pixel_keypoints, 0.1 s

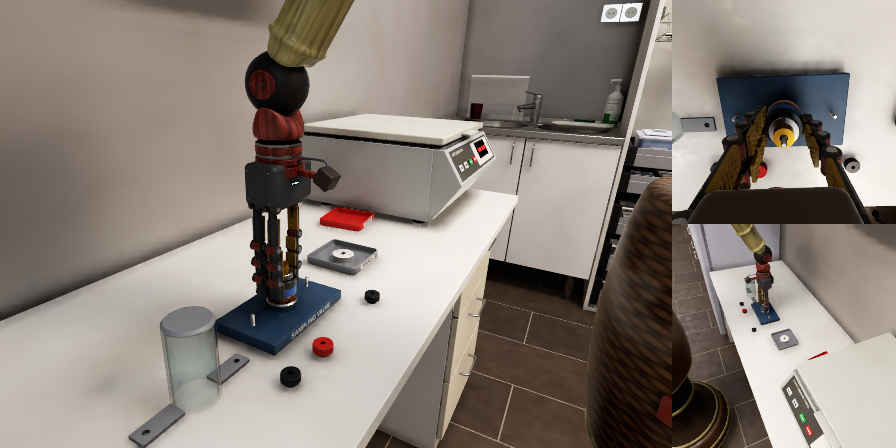R -83 80 640, -2 94 34, 49 -29 82, 42. Base. Camera 1112, 2 -94 -34

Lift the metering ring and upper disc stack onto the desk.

R442453493432579497455558491 B500500500
